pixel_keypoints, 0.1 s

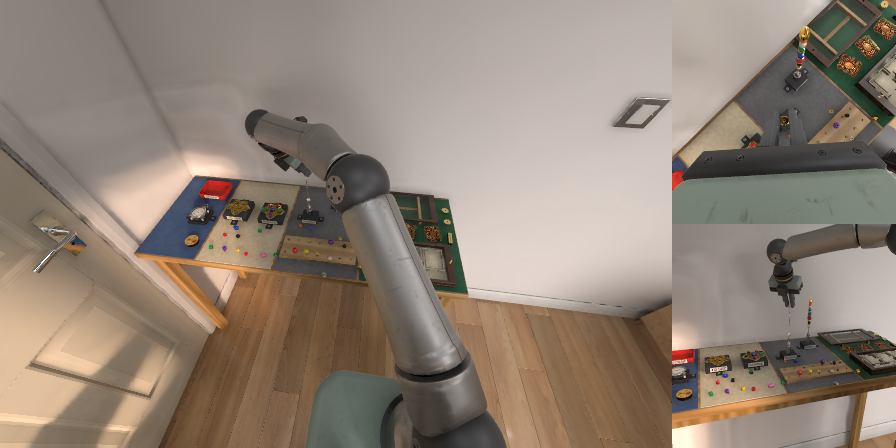R -98 -170 829, 38 31 87, 66 57 -49, 13. Camera 743, 0 -66 -76

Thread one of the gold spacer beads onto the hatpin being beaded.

R448391507467420503471425509
